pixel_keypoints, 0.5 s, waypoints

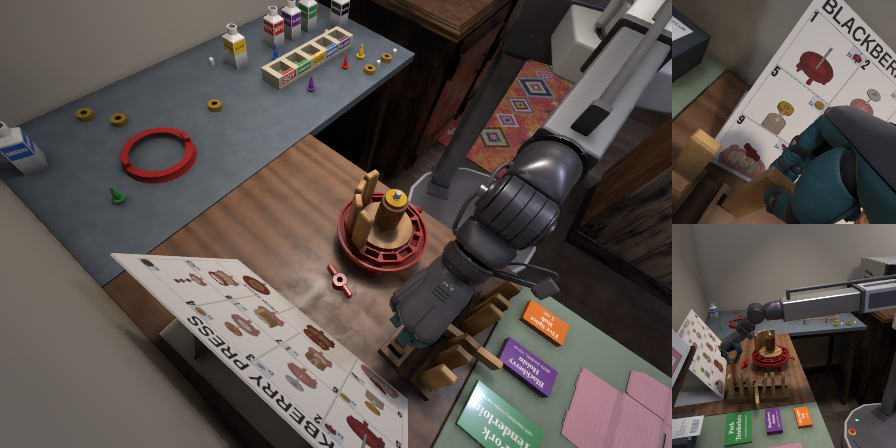R 120 164 497, -10 53 84, -70 56 -44, 8, tips 16 36 121, 23 60 122, 7 58 123, -8 29 72, -16 29 63. Base. Camera 641, 10 -52 -85

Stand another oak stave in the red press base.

R583476555560533541555547546t501519492i499492497m498487494r500500498l501501501 B500500500
